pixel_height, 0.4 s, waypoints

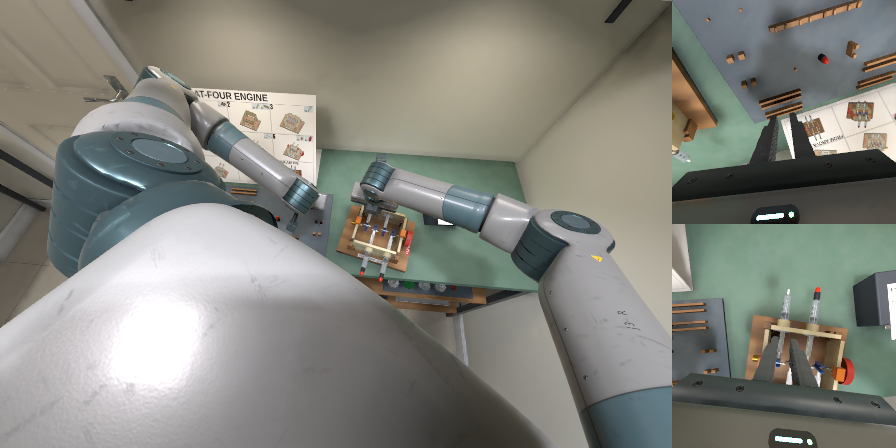R 120 723 415, 8 97 25, 95 0 -31, 21. L -99 733 469, -6 85 52, -97 -17 16, 21. Base. Head 42 63. Camera 832, 0 89 45, 100 0 0

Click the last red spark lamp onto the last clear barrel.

R370210106500500500500 L281208080551479485500 B500500500
